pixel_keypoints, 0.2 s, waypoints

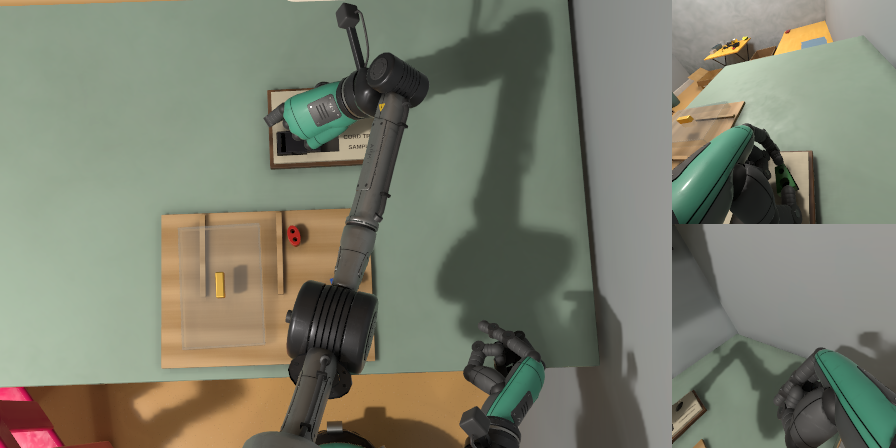R 189 135 1208, -35 -60 72, 90 -42 9, 0, tips 21 44 80, 17 48 124, 6 44 74, -10 40 66, -22 39 60. L -54 -171 1384, -17 -11 98, 89 -45 10, 16, tips 17 -25 107, 17 -67 108, 7 -44 64, -10 -42 57, -21 -41 52. Base. Camera 1352, 0 -19 -98

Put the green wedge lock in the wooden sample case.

R693760500t500500500i500500500m500500500r500500500l501500501 L474325503469321503457330504t500497498i501505498m500500500r500499499l500500500 B500500500
